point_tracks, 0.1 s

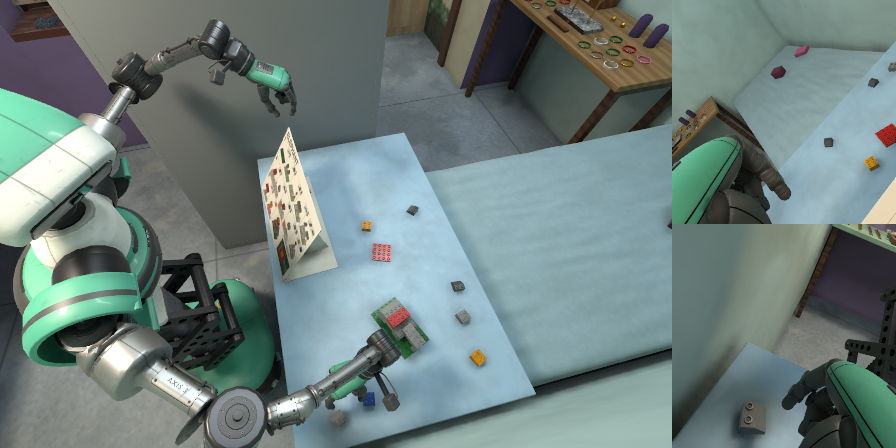R 26 450 793, 10 76 65, -97 21 -10, 39, tips 15 9 124, 15 84 126, 7 43 74, -10 40 66, -21 39 60. L -139 -299 834, 14 51 85, -99 4 14, 14, tips 15 -27 124, 15 -67 125, 7 -43 74, -10 -40 66, -21 -39 60. Base. Camera 1697, -3 -53 -85
0: (341.2, 380.4, 0.715)
1: (356.6, 397.7, 0.796)
2: (333.8, 403.9, 0.790)
3: (0.015, 0.009, 0.124)
4: (0.015, 0.084, 0.126)
5: (0.007, 0.043, 0.074)
6: (-0.010, 0.040, 0.066)
7: (-0.021, 0.039, 0.060)
10: (268.6, 69.1, 0.733)
11: (276.9, 111.5, 0.837)
12: (289.1, 110.4, 0.832)
13: (0.015, -0.027, 0.124)
14: (0.015, -0.067, 0.125)
15: (0.007, -0.043, 0.074)
16: (-0.010, -0.040, 0.066)
17: (-0.021, -0.039, 0.060)
base: (0.000, 0.000, 0.000)

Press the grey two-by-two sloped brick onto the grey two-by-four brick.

0: (332.0, 391.3, 0.711)
1: (351.0, 404.2, 0.795)
2: (330.3, 417.0, 0.781)
6: (-0.011, 0.040, 0.066)
7: (-0.021, 0.040, 0.060)
10: (268.6, 69.2, 0.733)
11: (277.0, 111.6, 0.837)
12: (289.1, 110.4, 0.832)
13: (0.015, -0.026, 0.124)
15: (0.006, -0.044, 0.074)
16: (-0.010, -0.041, 0.065)
17: (-0.021, -0.039, 0.059)
